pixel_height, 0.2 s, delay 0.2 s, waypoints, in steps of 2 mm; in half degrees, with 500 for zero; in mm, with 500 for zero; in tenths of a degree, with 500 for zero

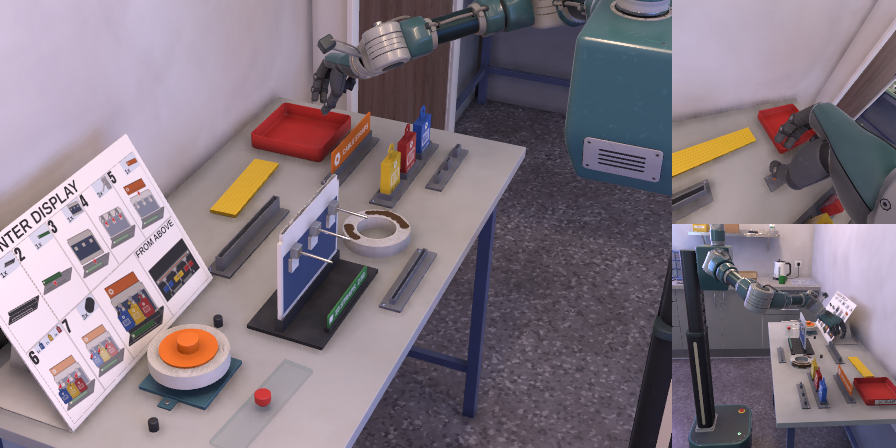R -25 902 1798, -36 93 6, -27 -17 95, 24, tips 15 27 124, 24 66 126, 6 67 125, -10 40 66, -22 39 59. Base. Camera 1893, 0 55 84, 100 0 0

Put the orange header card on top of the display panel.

R323101493501496498501t500500500i500500500m500499500r500500500l501500500 B500500500
